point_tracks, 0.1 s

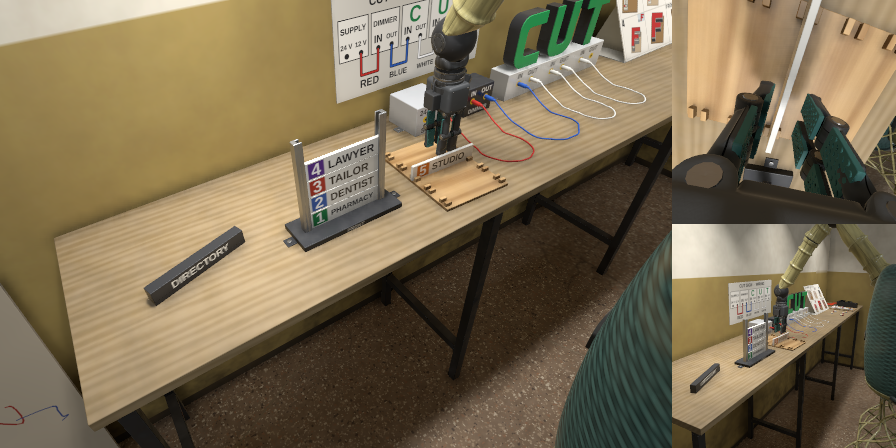R 243 -192 990, 5 75 66, 48 56 -67, 30. Base. Camera 613, -5 -75 -66
0: (445.9, 90.9, 0.910)
1: (432.6, 135.5, 1.007)
2: (446.6, 144.9, 0.973)
base: (0.000, 0.000, 0.000)

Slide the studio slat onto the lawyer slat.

0: (445.5, 94.5, 0.916)
1: (432.3, 138.5, 1.012)
2: (446.2, 148.0, 0.979)
